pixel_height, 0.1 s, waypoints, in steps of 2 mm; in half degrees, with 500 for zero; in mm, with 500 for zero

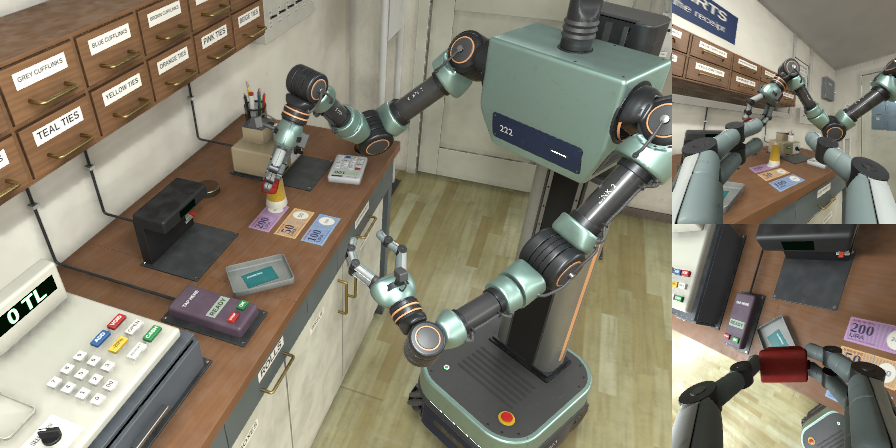R -157 694 1108, -38 87 -31, 1 33 94, 45, tips 0 -32 145, 12 30 146, -12 30 147. L 59 715 907, -41 -38 83, 90 -3 44, 46, tips 0 32 146, 12 -31 147, -12 -31 147. Camera 1688, -1 59 80, 100 1 0

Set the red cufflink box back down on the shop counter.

R245169486522534495485t500516496i500489497m500487497 L367241487501500500501t500501500i500500500m500500500
